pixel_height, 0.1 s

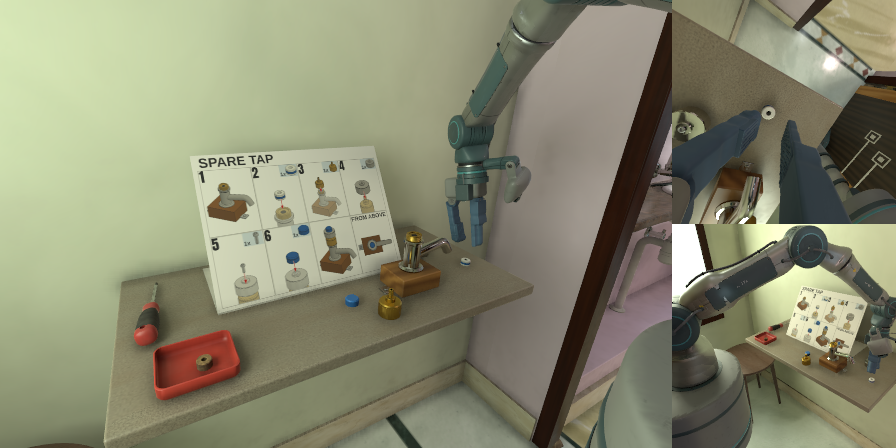R 330 311 730, 13 97 -19, 61 -23 -76, 30. Base. Camera 381, 1 36 93, 100 -2 0

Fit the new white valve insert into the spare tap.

R472251037501499500500 B500500500
